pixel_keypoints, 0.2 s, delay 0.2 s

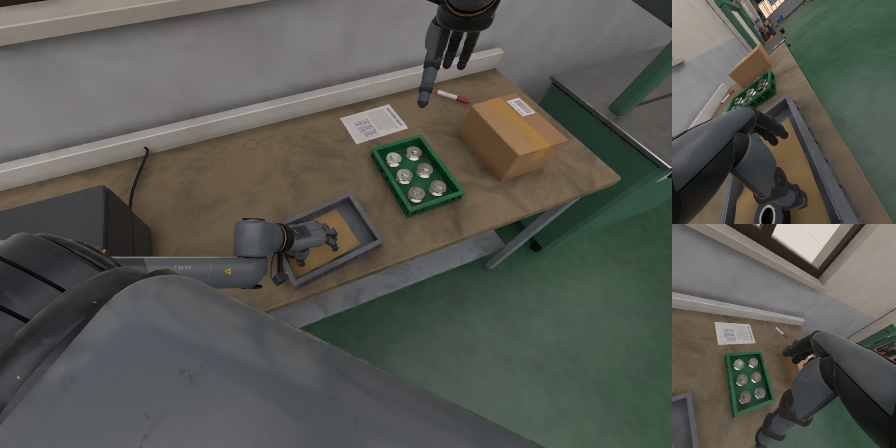R 159 -240 468, 0 51 86, 41 -78 47, 96, tips 17 -13 122, 29 106 123, 6 107 125, -18 107 121. L -49 77 743, 8 47 88, -85 50 -18, 77, tips 16 -1 124, 28 -93 126, 6 -95 126, -16 -91 124. Camera 1545, 0 -51 -86

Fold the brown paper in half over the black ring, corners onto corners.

R623149499i500500500m500500500r500500500 L478478512471525522509491503t501514498i501487497m500488498r499484498
